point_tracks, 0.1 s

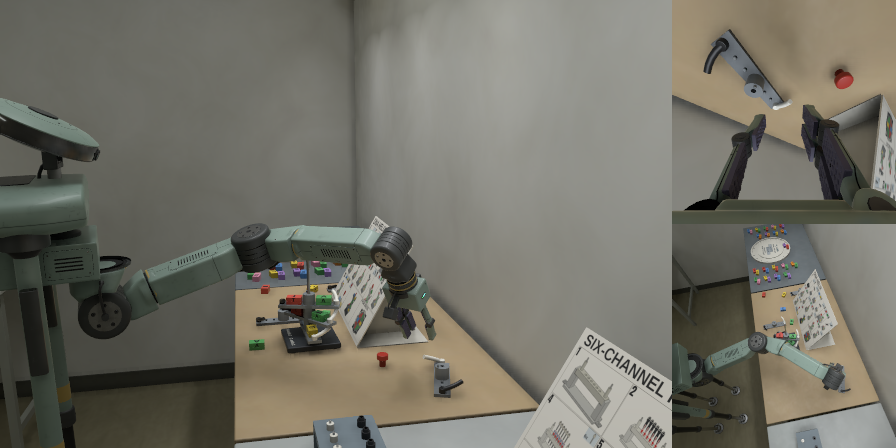R 190 239 1360, 31 77 56, -79 -11 60, 46. Base. Camera 1478, -2 -98 -20
0: (405.5, 291.0, 1.293)
1: (431.5, 331.5, 1.340)
2: (405.9, 325.2, 1.379)
base: (0.000, 0.000, 0.000)

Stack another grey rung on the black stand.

0: (423.3, 304.9, 1.275)
1: (449.4, 343.4, 1.327)
2: (422.4, 337.3, 1.364)
